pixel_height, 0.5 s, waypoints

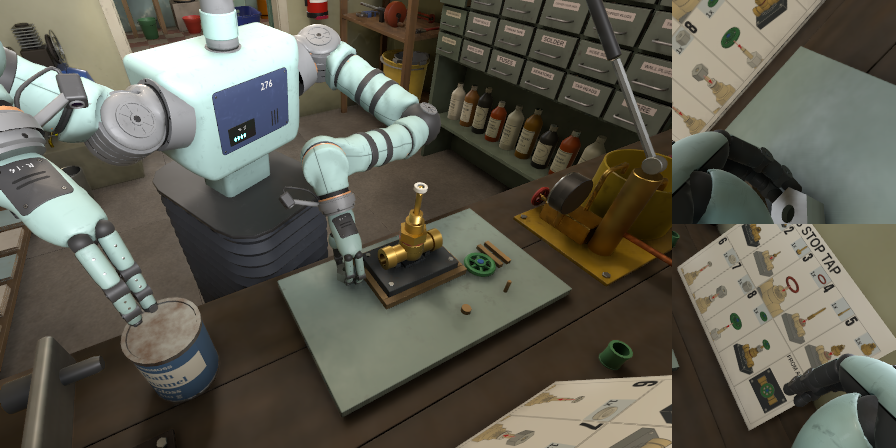R -201 238 207, 0 100 0, 77 0 -63, 81, tips 13 -10 103, 18 89 104, 3 90 105. L 8 497 438, 0 100 0, -47 0 88, 27, tips 13 -19 105, 20 -58 105, 5 -58 105. Base. Camera 533, -1 66 75, 100 2 0

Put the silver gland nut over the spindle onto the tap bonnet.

R112276294 L345267047500500500485t501491498i500505499m500505499 B500500500
